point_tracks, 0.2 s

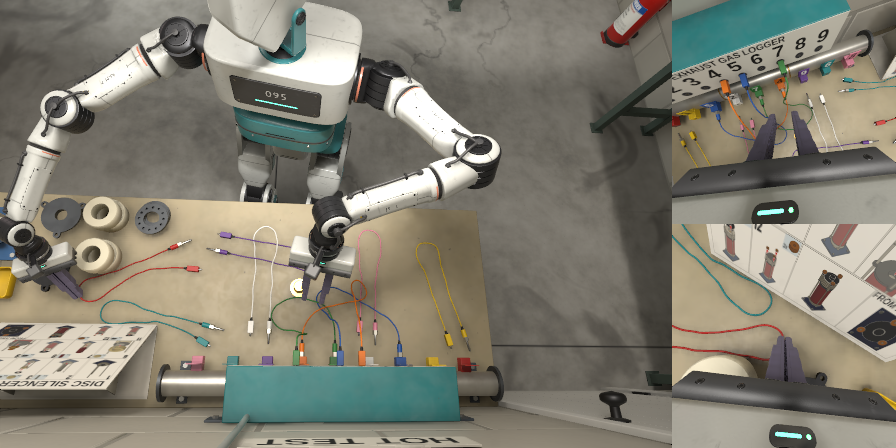R -720 191 1125, 8 67 74, -91 35 -22, 2. L -51 164 928, -16 68 71, -98 -21 -2, 29. Base. Camera 1214, 9 -32 -94
0: (49.4, 266.0, 1.037)
1: (79.3, 290.3, 1.127)
2: (71.1, 293.3, 1.122)
10: (320.0, 262.2, 0.843)
11: (302.4, 292.3, 0.928)
12: (323.3, 296.7, 0.929)
base: (0.000, 0.000, 0.000)

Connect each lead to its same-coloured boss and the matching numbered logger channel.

0: (49.0, 266.1, 1.035)
1: (78.6, 290.5, 1.126)
2: (71.0, 293.3, 1.121)
10: (320.2, 262.3, 0.843)
11: (302.5, 292.4, 0.928)
12: (323.4, 296.7, 0.929)
